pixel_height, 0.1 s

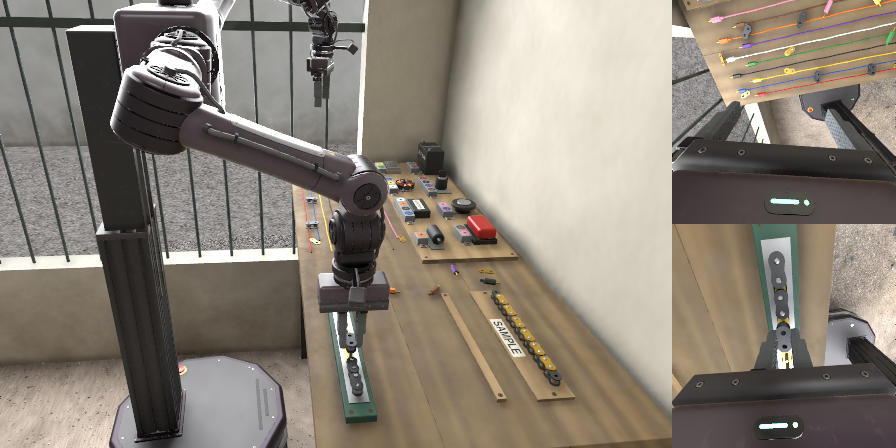R 38 543 671, 0 100 0, -99 0 -11, 17. L -34 306 1482, 0 100 0, -17 0 -99, 110. Base. Camera 596, 1 44 90, 100 -2 0

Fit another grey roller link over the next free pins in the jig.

R349337053500500500483 L321098289500500500500 B500500500
